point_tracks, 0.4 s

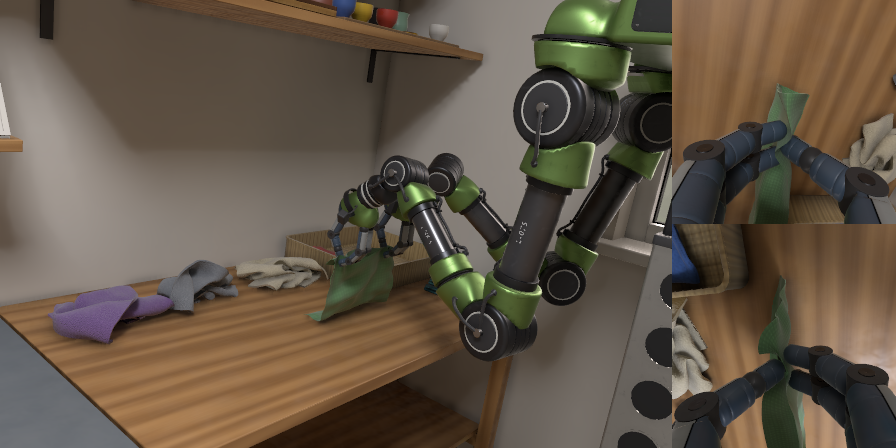R 120 60 1421, -28 89 37, 68 45 -58, 0, tips 0 -8 143, 12 8 145, -12 10 146. L 16 73 1305, -29 89 36, -79 -43 44, 0, tips 0 6 143, 12 -7 145, -12 -7 145. Base. Camera 533, 13 -96 -23
0: (402.6, 202.7, 1.377)
1: (383.0, 246.6, 1.427)
2: (389.2, 250.7, 1.415)
3: (0.000, -0.008, 0.143)
4: (0.012, 0.008, 0.145)
5: (-0.012, 0.010, 0.146)
10: (359.1, 206.9, 1.262)
11: (338.6, 254.7, 1.309)
12: (345.9, 259.0, 1.300)
13: (0.000, 0.006, 0.143)
14: (0.012, -0.007, 0.145)
15: (-0.012, -0.007, 0.145)
base: (0.000, 0.000, 0.000)

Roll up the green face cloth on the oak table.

0: (403.0, 195.2, 1.364)
1: (380.7, 238.0, 1.417)
2: (386.7, 242.5, 1.406)
3: (0.000, -0.003, 0.141)
4: (0.012, 0.004, 0.143)
5: (-0.012, 0.005, 0.143)
10: (359.1, 199.2, 1.248)
11: (335.9, 245.6, 1.300)
12: (343.1, 250.3, 1.292)
13: (0.000, 0.002, 0.142)
14: (0.012, -0.002, 0.143)
15: (-0.012, -0.003, 0.144)
